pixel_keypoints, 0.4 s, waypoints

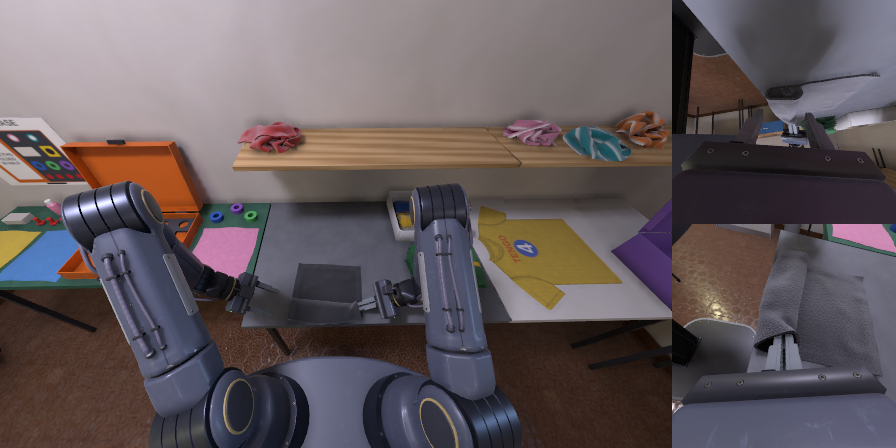R 83 277 751, -79 42 45, -17 -86 48, 4. L -205 248 714, 76 44 47, 17 -85 50, 59. Base. Head 0 48. Camera 774, 0 -67 -74

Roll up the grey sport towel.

R556607500524625503523618497 L401598500445599462430629539 B500500500 E501500
